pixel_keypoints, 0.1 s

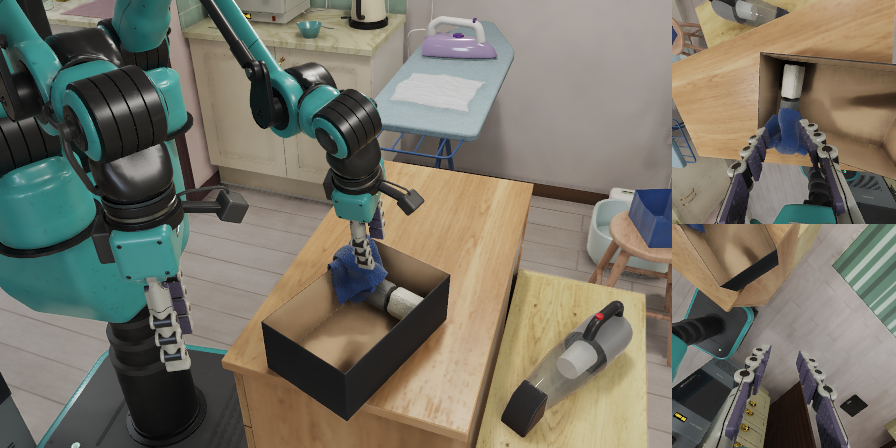R -168 119 641, 4 82 58, 13 57 -81, 40. L 54 31 934, 16 59 79, -32 79 -53, 46. Camera 715, -4 -82 -57

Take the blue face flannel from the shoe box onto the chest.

R318531500 L526482526530577525542525523
